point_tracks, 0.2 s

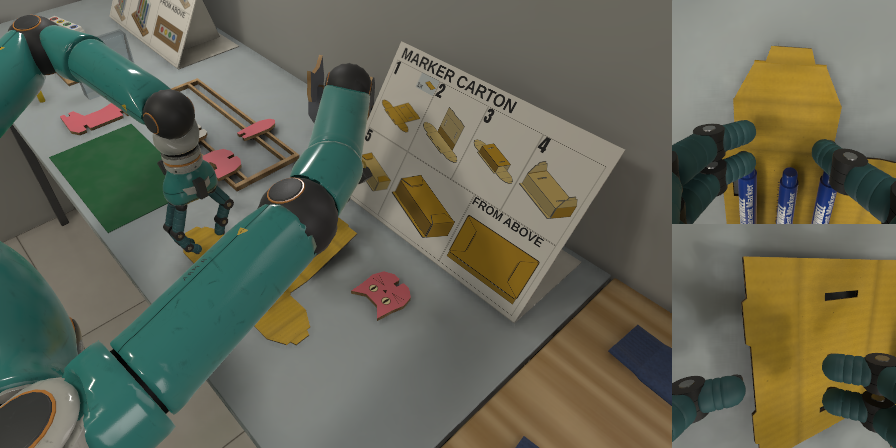R -25 -21 959, -19 80 57, -70 30 -65, 44, tips 0 -31 129, 12 30 130, -12 30 131. L -227 20 941, 8 78 63, 73 -47 49, 36, tips 0 27 145, 12 -26 146, -12 -26 146. Base. Camera 712, -1 -71 -71
0: (333.6, 151.8, 0.891)
1: (333.7, 205.9, 0.980)
2: (308.0, 216.2, 0.938)
3: (0.000, -0.031, 0.129)
4: (0.012, 0.030, 0.130)
5: (-0.012, 0.030, 0.131)
10: (187.7, 177.5, 0.866)
11: (218.3, 226.8, 0.955)
12: (190.9, 242.4, 0.927)
13: (0.000, 0.027, 0.145)
14: (0.012, -0.026, 0.146)
15: (-0.012, -0.026, 0.146)
base: (0.000, 0.000, 0.000)

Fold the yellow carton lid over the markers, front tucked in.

0: (334.8, 153.0, 0.895)
1: (335.5, 207.2, 0.983)
2: (309.8, 217.5, 0.942)
4: (0.012, 0.031, 0.131)
10: (186.9, 174.8, 0.863)
11: (218.4, 224.2, 0.952)
12: (189.3, 240.6, 0.923)
13: (0.000, 0.029, 0.146)
14: (0.012, -0.028, 0.147)
15: (-0.012, -0.028, 0.147)
